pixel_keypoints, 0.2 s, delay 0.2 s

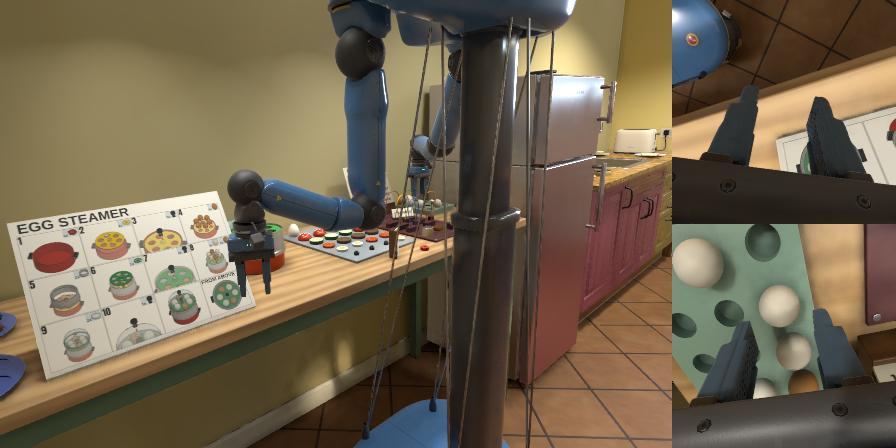R 375 -141 1898, 4 97 25, -80 18 -57, 46. L -177 141 919, 4 97 25, -98 8 -16, 41. Base. Camera 446, -5 -97 -25

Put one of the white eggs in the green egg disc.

R581415501 L414520502 B500500500
